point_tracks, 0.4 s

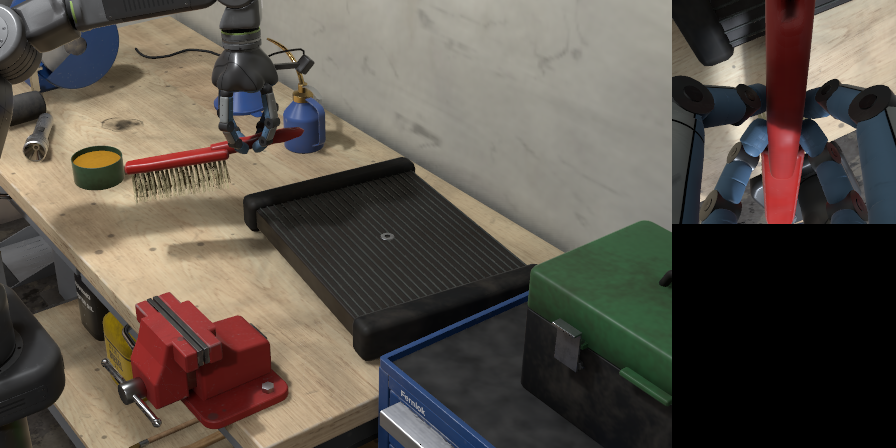R -134 -128 1747, 5 92 38, -61 33 -72, 24, tips 0 -21 145, 19 4 145, 3 19 145, -19 -3 145. Camera 968, -1 -86 -51
0: (242.8, 65.5, 1.701)
1: (258.4, 136.8, 1.763)
2: (239.7, 144.7, 1.731)
3: (0.000, -0.021, 0.145)
4: (0.019, 0.004, 0.145)
5: (0.003, 0.019, 0.145)
6: (-0.019, -0.003, 0.145)

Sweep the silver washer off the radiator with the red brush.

0: (271.5, 59.5, 1.731)
1: (285.7, 130.3, 1.788)
2: (283.5, 135.8, 1.762)
3: (0.001, -0.002, 0.134)
4: (-0.008, -0.016, 0.127)
5: (-0.012, -0.009, 0.126)
6: (0.008, 0.015, 0.126)
